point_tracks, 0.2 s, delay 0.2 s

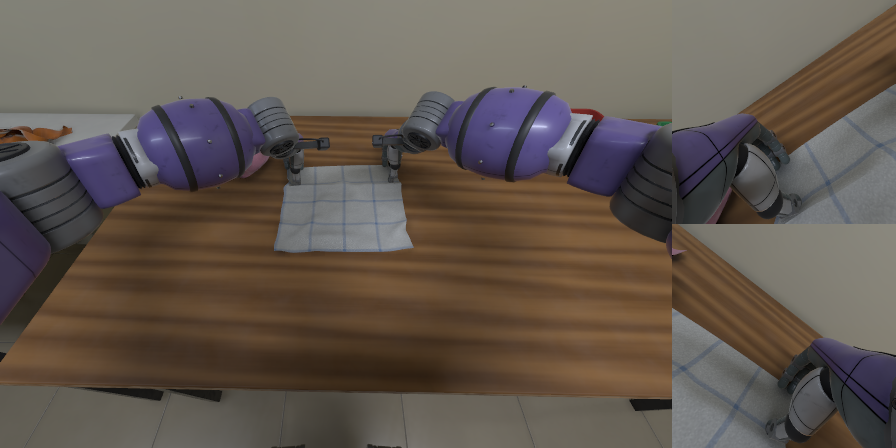R 132 -135 642, -1 59 81, -5 -81 59, 40, tips 15 18 125, 21 73 126, 4 73 126, -13 73 121. L -93 -124 634, 0 59 81, 5 81 -59, 39, tips 15 -19 124, 21 -73 125, 4 -74 125, -13 -74 122. Base. Head 0 52. Camera 436, 0 -62 -78
0: (398.2, 124.9, 0.545)
1: (390.5, 176.9, 0.625)
2: (386.4, 160.2, 0.660)
3: (0.015, 0.018, 0.125)
4: (0.021, 0.073, 0.126)
5: (0.004, 0.073, 0.126)
6: (-0.013, 0.073, 0.121)
10: (290.1, 128.6, 0.537)
11: (296.6, 180.7, 0.617)
12: (297.4, 163.8, 0.652)
13: (0.015, -0.019, 0.124)
14: (0.021, -0.073, 0.125)
15: (0.004, -0.074, 0.125)
16: (-0.013, -0.074, 0.122)
base: (0.000, 0.000, 0.000)
head: (0.000, 0.902)

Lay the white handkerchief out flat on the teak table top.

0: (397.5, 126.8, 0.548)
1: (390.3, 177.9, 0.629)
2: (386.4, 162.0, 0.662)
3: (0.015, 0.020, 0.125)
4: (0.021, 0.071, 0.126)
5: (0.004, 0.071, 0.126)
6: (-0.013, 0.070, 0.121)
10: (290.8, 130.1, 0.541)
11: (296.7, 181.8, 0.620)
12: (297.5, 165.2, 0.655)
13: (0.015, -0.020, 0.125)
14: (0.021, -0.073, 0.126)
15: (0.004, -0.073, 0.125)
16: (-0.013, -0.070, 0.122)
head: (-0.002, 0.902)
